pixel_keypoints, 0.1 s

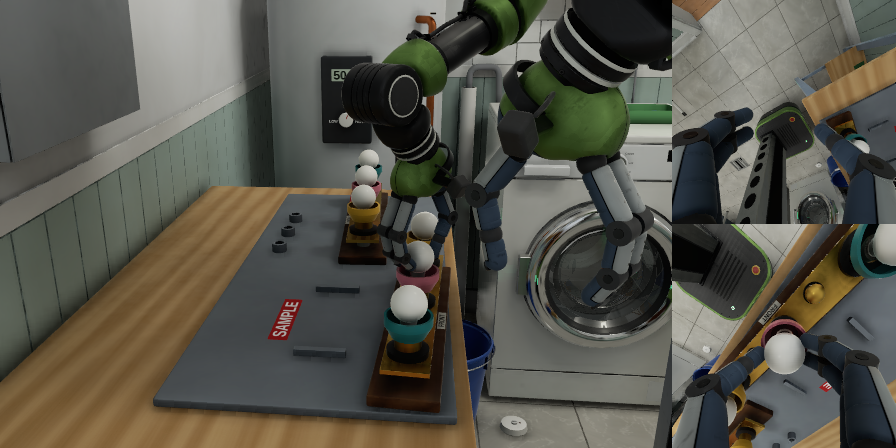R 113 40 920, 1 94 34, -80 21 -56, 36, tips 0 -28 145, 12 25 146, -12 26 146. L 159 32 508, 1 94 33, -73 -21 65, 67, tips 0 43 145, 12 -42 147, -12 -41 147. Base. Camera 470, -1 -94 -33

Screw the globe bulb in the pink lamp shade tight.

R583416501596542485566544516t500507499i500493498m500492498 L723323501655538503767584497t500500500i500500500m500500500 B500500500
